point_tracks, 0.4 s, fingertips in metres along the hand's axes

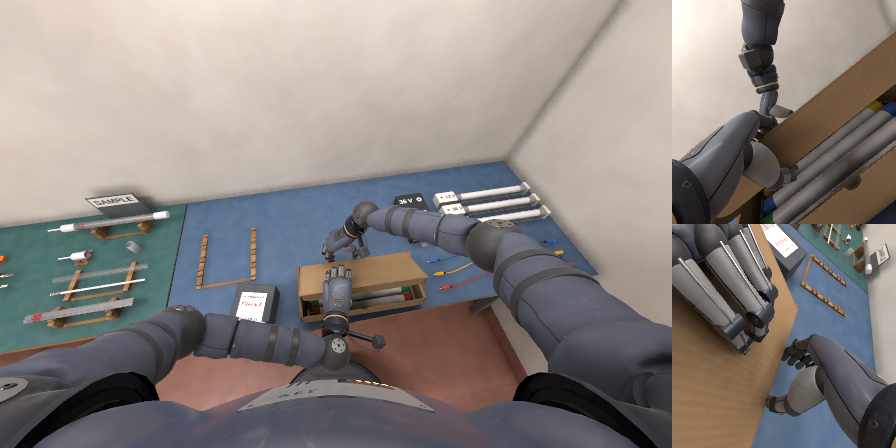R 24 112 828, 23 57 79, -97 15 18, 60, tips 16 9 125, 21 84 125, 4 84 125, -13 85 122, -27 87 109. L 25 179 736, 5 1 100, -5 100 -1, 44, tips 16 -21 123, 21 -81 125, 4 -80 124, -13 -79 121, -28 -81 109. Base. Head 0 56. Camera 1593, 0 -57 -82
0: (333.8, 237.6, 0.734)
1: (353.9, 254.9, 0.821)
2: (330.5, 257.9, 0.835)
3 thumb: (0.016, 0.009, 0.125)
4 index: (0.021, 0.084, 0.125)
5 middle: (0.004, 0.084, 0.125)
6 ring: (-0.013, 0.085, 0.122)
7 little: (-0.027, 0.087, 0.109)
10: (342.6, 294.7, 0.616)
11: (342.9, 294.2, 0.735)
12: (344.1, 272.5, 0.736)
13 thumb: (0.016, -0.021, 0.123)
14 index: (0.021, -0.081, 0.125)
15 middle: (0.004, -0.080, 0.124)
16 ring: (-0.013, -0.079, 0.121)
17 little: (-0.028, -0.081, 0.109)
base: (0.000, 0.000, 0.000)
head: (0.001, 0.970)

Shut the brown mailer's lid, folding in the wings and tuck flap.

0: (334.0, 238.0, 0.735)
1: (353.8, 255.4, 0.823)
2: (330.7, 258.2, 0.836)
3 thumb: (0.018, 0.010, 0.125)
6 ring: (-0.013, 0.084, 0.122)
7 little: (-0.027, 0.086, 0.109)
10: (341.1, 301.3, 0.595)
11: (342.9, 301.6, 0.714)
12: (344.1, 277.3, 0.715)
13 thumb: (0.016, -0.017, 0.124)
14 index: (0.021, -0.083, 0.125)
15 middle: (0.004, -0.082, 0.124)
16 ring: (-0.013, -0.081, 0.121)
17 little: (-0.028, -0.083, 0.109)
head: (0.001, 0.968)
